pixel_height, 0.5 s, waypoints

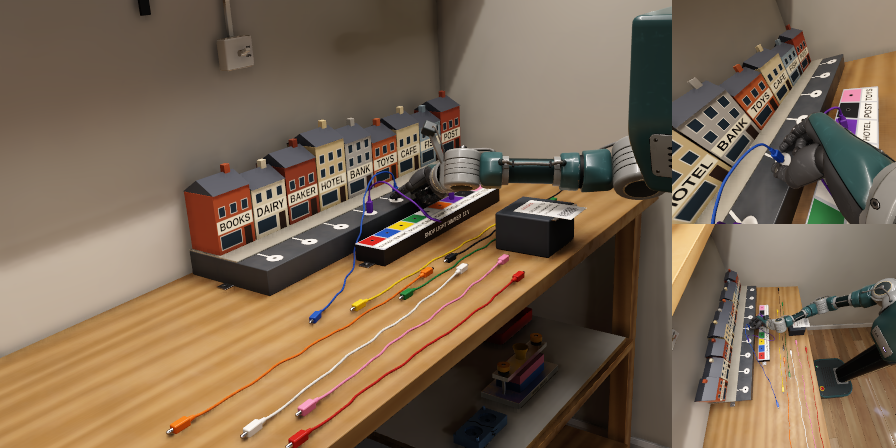R 99 481 1602, -78 49 38, 46 4 89, 10, tips 15 29 125, 15 65 126, 6 43 74, -10 41 64, -22 39 59. Base. Camera 550, -3 32 95, 100 8 0

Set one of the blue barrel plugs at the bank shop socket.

R398188076503500498490t500509500i501490500m500500500r500500501l501501500 B500500499
